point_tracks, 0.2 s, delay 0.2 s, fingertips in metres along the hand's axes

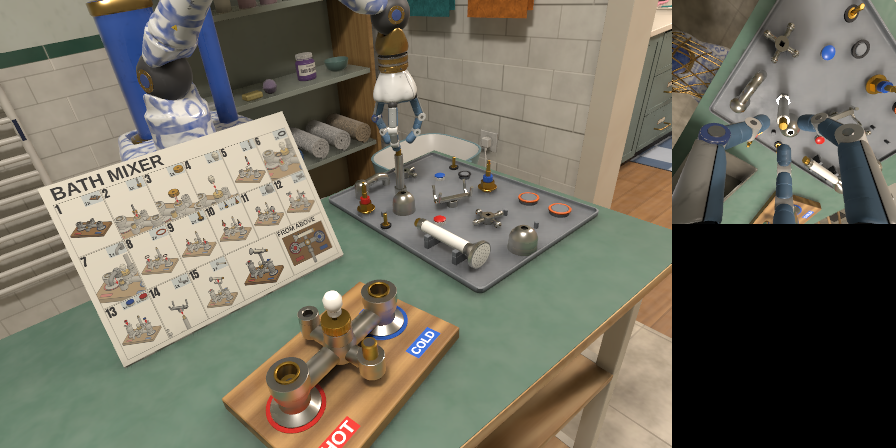R 136 -184 942, 14 84 52, 70 29 -65, 37, tips 0 -27 147, 23 13 146, -23 14 146. Base. Camera 498, -13 -84 -52
0: (393.5, 83.2, 0.879)
1: (386.8, 136.6, 0.961)
2: (407.7, 140.9, 0.923)
3 thumb: (0.000, -0.027, 0.147)
4 index: (0.023, 0.013, 0.146)
5 middle: (-0.023, 0.014, 0.146)
base: (0.000, 0.000, 0.000)

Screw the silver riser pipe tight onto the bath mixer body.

0: (393.9, 101.3, 0.898)
1: (387.4, 152.1, 0.980)
2: (407.8, 156.9, 0.942)
4 index: (0.023, 0.013, 0.147)
5 middle: (-0.024, 0.014, 0.146)
